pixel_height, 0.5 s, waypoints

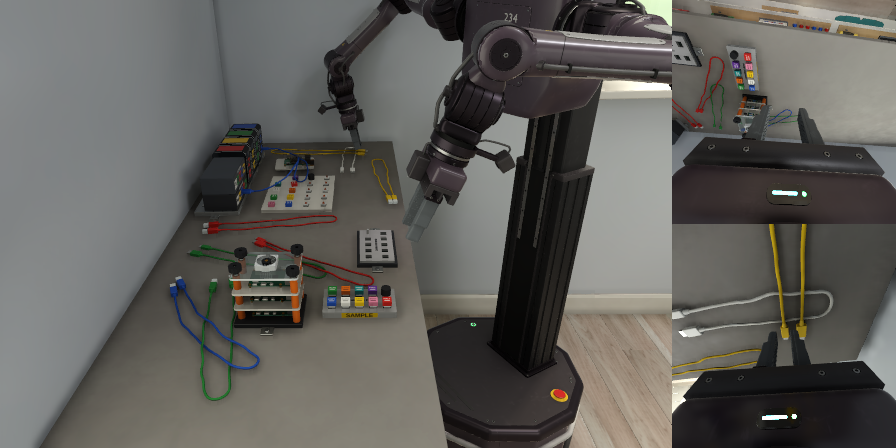R 57 601 1705, 24 97 -4, 13 1 99, 19. L 109 391 724, -38 93 0, -1 -1 -100, 40. Base. Camera 640, -1 47 88, 100 3 0

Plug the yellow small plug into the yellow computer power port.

R358151014501497501500 L412225249 B500500500
